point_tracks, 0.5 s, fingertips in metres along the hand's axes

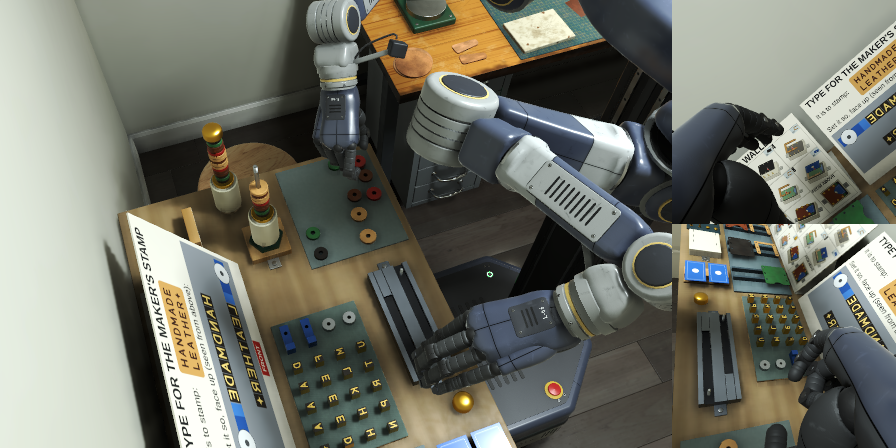R 42 -105 1186, 28 57 77, -23 82 -52, 25, tips 16 19 107, 17 75 107, 6 43 74, -10 40 66, -22 40 59. L 152 150 805, -25 55 79, 95 -1 31, 96, tips 15 12 123, 21 -106 124, 4 -106 125, -13 -107 122, -28 -104 102. Base. Camera 2022, 0 -53 -85
0: (340.4, 112.5, 1.093)
1: (362.8, 151.0, 1.198)
2: (357.1, 171.9, 1.174)
3 thumb: (0.016, 0.019, 0.107)
4 index: (0.017, 0.075, 0.107)
5 middle: (0.006, 0.043, 0.074)
6 ring: (-0.010, 0.040, 0.066)
7 little: (-0.022, 0.040, 0.059)
10: (515.0, 305.5, 0.710)
11: (511.2, 350.0, 0.823)
12: (421.4, 357.3, 0.787)
13 thumb: (0.015, 0.012, 0.123)
14 index: (0.021, -0.106, 0.124)
15 middle: (0.004, -0.106, 0.125)
16 ring: (-0.013, -0.107, 0.122)
17 little: (-0.028, -0.104, 0.102)
base: (0.000, 0.000, 0.000)

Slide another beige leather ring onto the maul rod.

0: (349.2, 158.7, 1.193)
1: (368.8, 190.4, 1.298)
2: (363.7, 210.5, 1.274)
5 middle: (0.006, 0.043, 0.073)
10: (514.2, 305.5, 0.710)
11: (510.6, 350.0, 0.823)
12: (420.7, 357.3, 0.787)
